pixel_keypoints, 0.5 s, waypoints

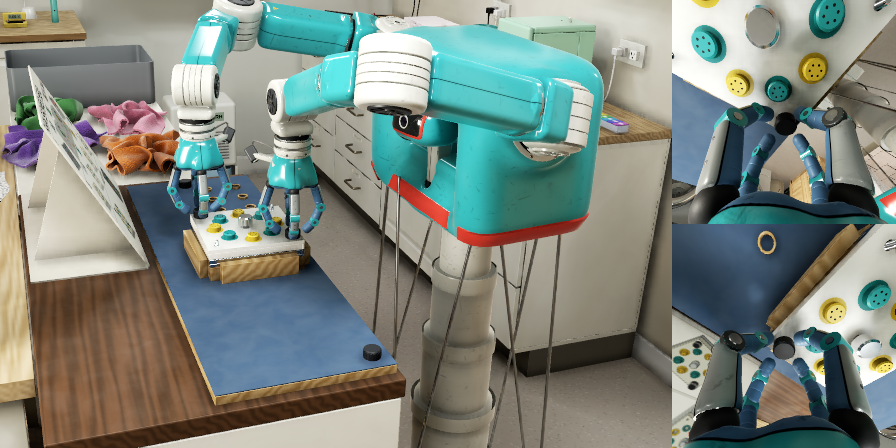R -235 -31 1523, -2 92 39, 28 38 -88, 34, tips 0 -24 123, 23 0 123, 0 24 123, -24 0 123. L -73 3 1452, -3 92 39, -14 -39 91, 34, tips 0 24 123, 24 0 123, 0 -24 123, -24 0 123. Base. Camera 656, 3 -92 -39

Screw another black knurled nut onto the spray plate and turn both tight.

R362373500348468489381475511t500500500i500500500m500500500r501500500 L456399501440496492471506509t500500500i500500500m500500500r501500500 B500500500
